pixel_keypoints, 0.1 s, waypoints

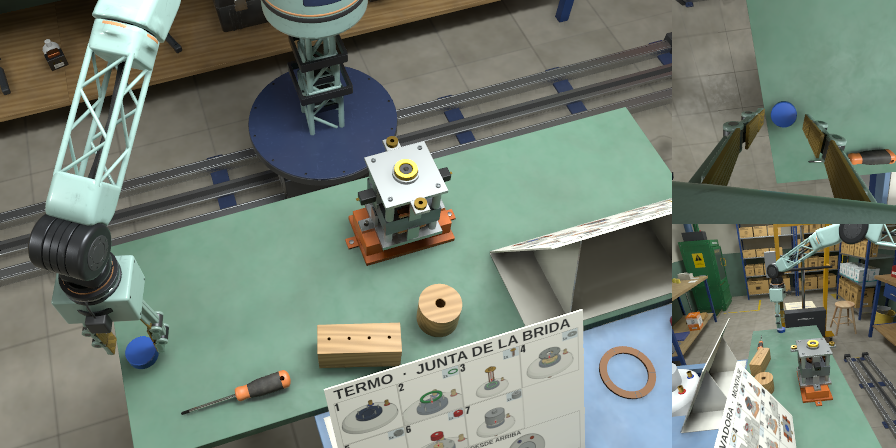R -365 211 1319, 3 53 85, 100 -5 0, 78. Base. Camera 1286, -3 -53 -85

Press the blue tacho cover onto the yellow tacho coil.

R283635510274679510327675510 B500501500
